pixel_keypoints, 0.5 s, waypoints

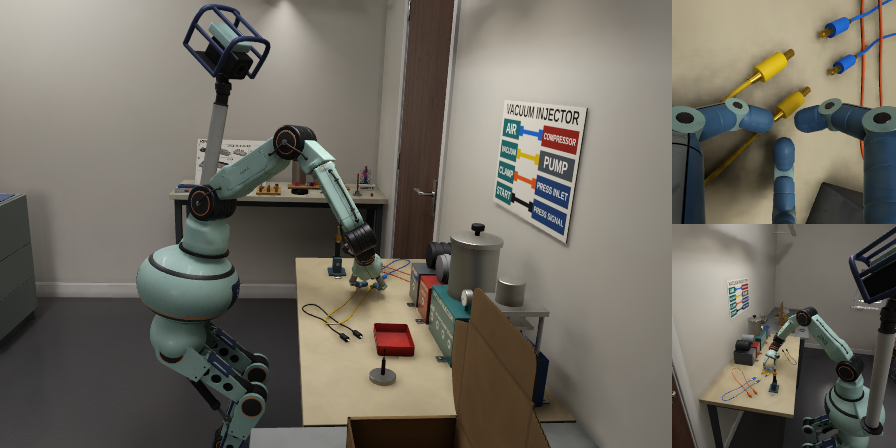R 113 188 1726, 18 58 79, 95 -31 2, 20, tips 0 -18 132, 16 9 133, -16 9 132. Base. Camera 1439, 4 -97 -25

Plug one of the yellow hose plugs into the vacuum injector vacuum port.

R530565511530595510539592510t500501500i500500500m500500501
